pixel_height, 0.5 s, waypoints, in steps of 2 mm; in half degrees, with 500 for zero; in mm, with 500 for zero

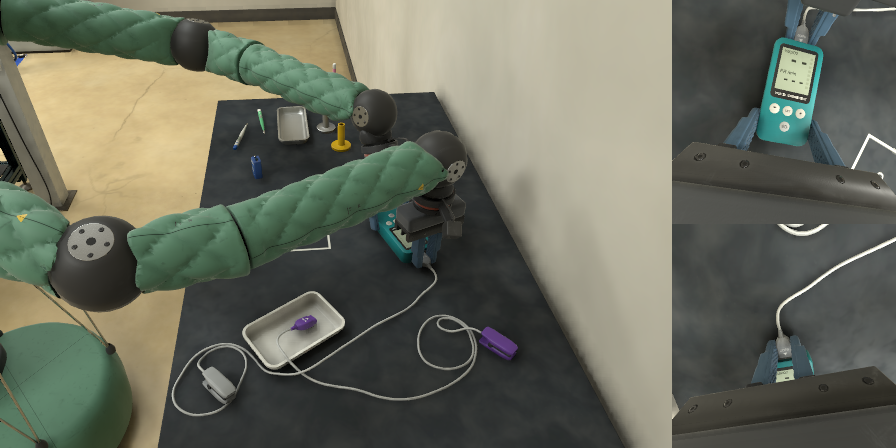R 162 649 684, 1 100 -1, -90 0 -43, 19. L 112 650 795, 19 88 -43, -91 0 -41, 65. Camera 1520, 0 64 77, 100 0 0

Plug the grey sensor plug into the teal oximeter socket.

R426259435501499501481 L391220434500499500490
